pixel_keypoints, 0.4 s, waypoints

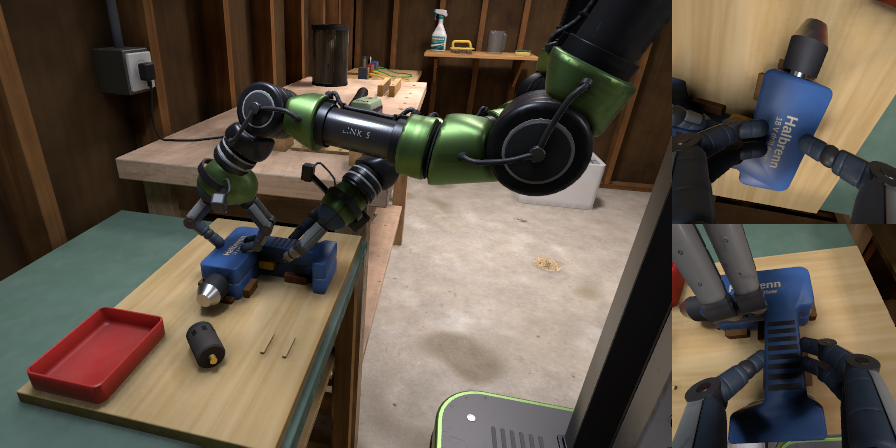R -68 40 727, -66 60 46, 24 -41 88, 31, tips 0 -24 144, 12 23 145, -12 23 145. L -167 41 708, -3 90 44, -100 -4 1, 28, tips 0 22 127, 12 -22 130, -12 -23 130. Base. Camera 1183, 2 -90 -44

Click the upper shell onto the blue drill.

R506470503456544512462529494t500543473i500463482m500463481 L391435501385537501411538500t500497500i500503499m500503499 B500500500
